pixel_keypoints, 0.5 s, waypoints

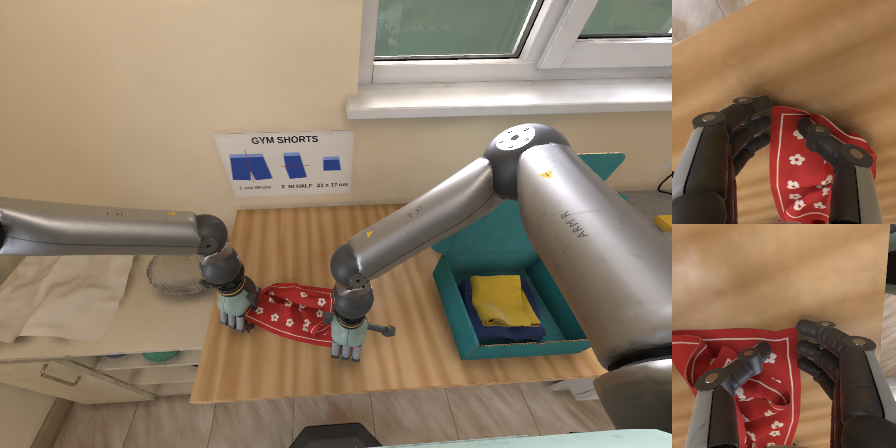R 29 286 679, -1 66 75, -16 74 -65, 26, tips 0 -23 145, 23 22 147, 0 21 146, -23 21 146. L -230 235 724, 0 67 75, 38 -69 62, 27, tips 0 23 145, 23 -21 146, 0 -21 147, -23 -21 147. Base. Camera 716, 0 -66 -75

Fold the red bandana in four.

R513640509512660500510678517t500512497i500493498m500494498r500494498 L401597508416624499411638515t500488496i500506498m500507498r500507498 B500500500
